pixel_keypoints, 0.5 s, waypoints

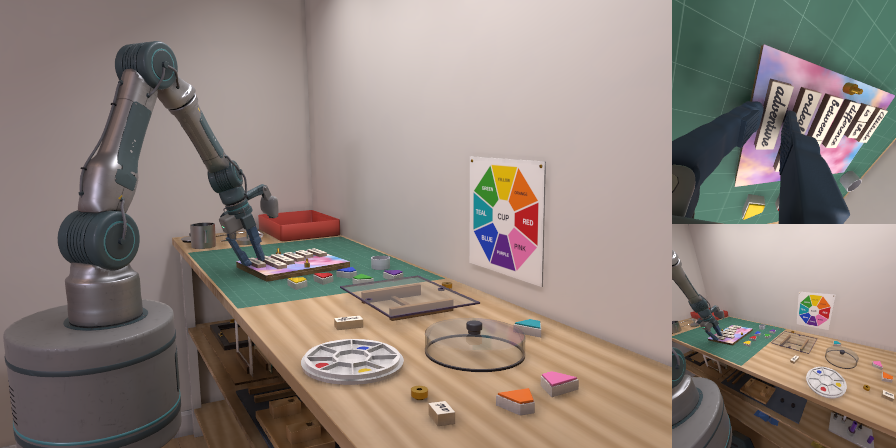R -220 93 1762, 32 89 32, 80 -44 42, 28. Base. Camera 414, -3 -99 -16

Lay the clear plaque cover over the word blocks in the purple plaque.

R406479499415541496428530499 B500500500
